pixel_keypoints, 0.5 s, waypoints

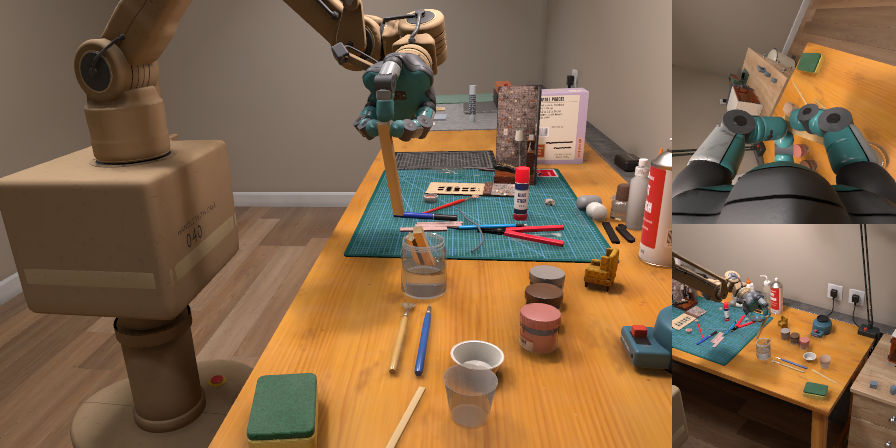R 64 -134 721, -33 70 -63, 21 71 68, 9, tips 0 -8 107, 16 9 114, -16 9 114. Camera 388, -6 -94 -34

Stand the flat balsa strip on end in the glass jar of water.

R598294526574339522577359510t500500500i492495493m508495494
